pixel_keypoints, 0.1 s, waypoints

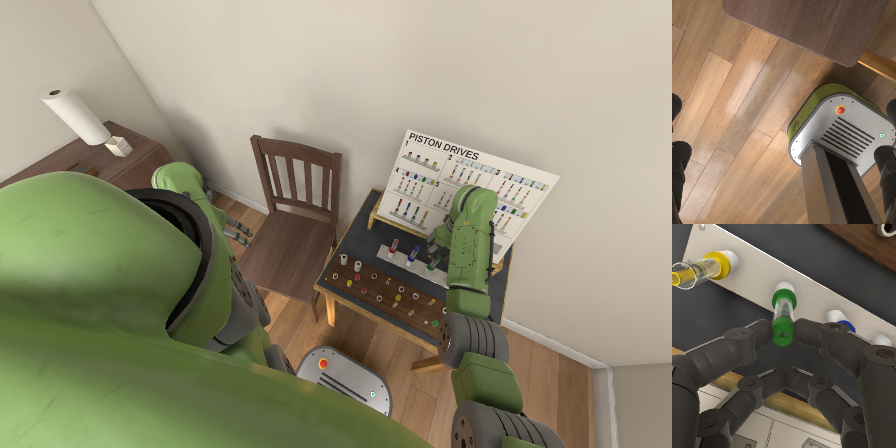R 327 90 788, 0 55 84, -100 2 -1, 9, tips 19 -13 146, 18 12 146, -18 6 145, -18 -4 145. L -339 48 737, 0 55 84, 100 -4 2, 126, tips 18 74 147, 18 -74 147, -18 -74 147, -18 74 147. Base. Camera 827, 0 -55 -84

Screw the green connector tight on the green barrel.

R618512500605543496599539503t500518491i500475487m500478487r500522487 L369488500411521500363524500 B499500500
